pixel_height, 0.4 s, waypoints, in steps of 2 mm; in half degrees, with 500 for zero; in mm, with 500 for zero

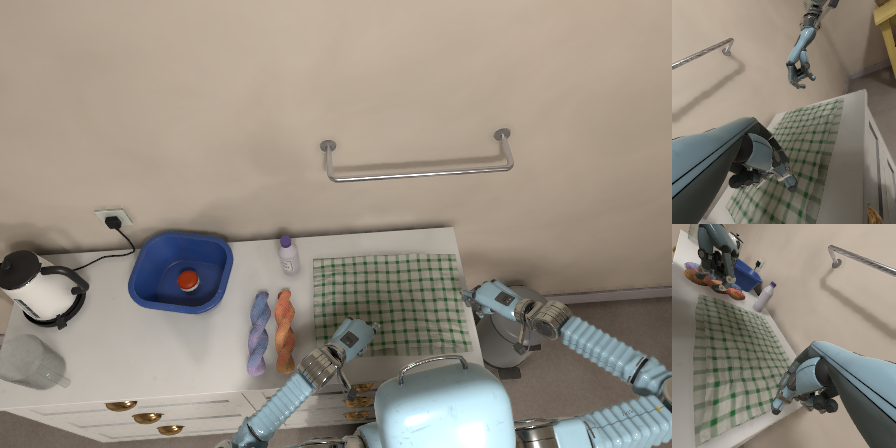R 356 1293 502, 1 100 -1, -70 1 71, 6, tips 17 67 126, 16 110 127, 7 70 81, -9 63 72, -20 61 63. L 48 1293 405, 0 100 0, -63 0 -77, 7, tips 17 -66 127, 16 -108 127, 7 -70 81, -10 -63 70, -21 -61 61. Camera 2232, -2 86 52, 100 2 0

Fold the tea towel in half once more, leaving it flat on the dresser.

R465269480500471500499t500500500i500500500m499500500r500500500l501500500 L418331480499544500498t499497500i500498501m500501500r500500501l501500500
